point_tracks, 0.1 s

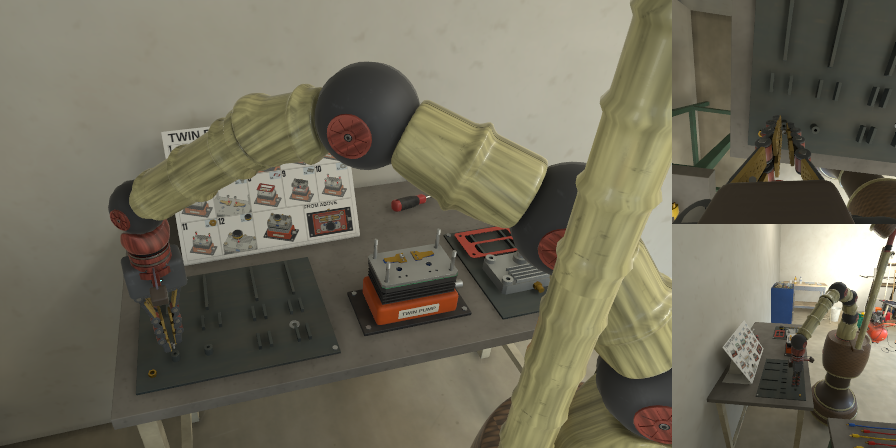R -298 200 947, -1 81 58, 91 -24 35, 8. Base. Camera 1582, 0 -81 -59
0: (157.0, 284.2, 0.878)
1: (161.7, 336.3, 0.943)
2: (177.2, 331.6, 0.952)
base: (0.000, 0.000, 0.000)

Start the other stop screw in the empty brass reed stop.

0: (172.5, 269.0, 0.871)
1: (176.9, 322.4, 0.937)
2: (191.1, 318.1, 0.945)
